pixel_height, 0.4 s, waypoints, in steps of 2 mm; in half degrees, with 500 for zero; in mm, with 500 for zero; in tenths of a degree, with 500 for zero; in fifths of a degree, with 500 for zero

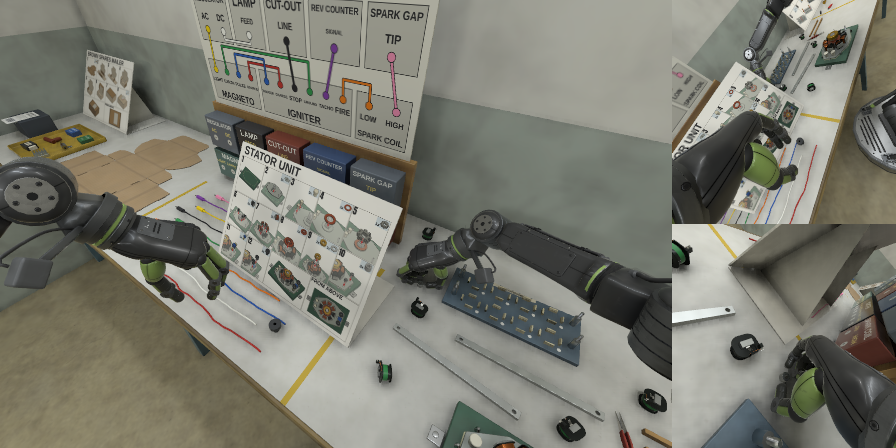R 200 588 443, -1 100 1, -97 -1 24, 14, tips 17 27 106, 17 68 107, 6 44 74, -10 40 66, -21 39 60. L -215 379 275, -1 100 -1, -96 -1 -26, 33, tips 15 -23 124, 24 -70 125, 6 -71 125, -10 -40 66, -22 -39 59. Base. Head 6 41. Camera 1385, 0 66 75, 100 0 0

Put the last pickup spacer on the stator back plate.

R418286397500500500496t500504500i500496501m500500500r500500500l500500500 L194290503500500500499t500500500m500499500r500500499l500500499 B500500500 E501500
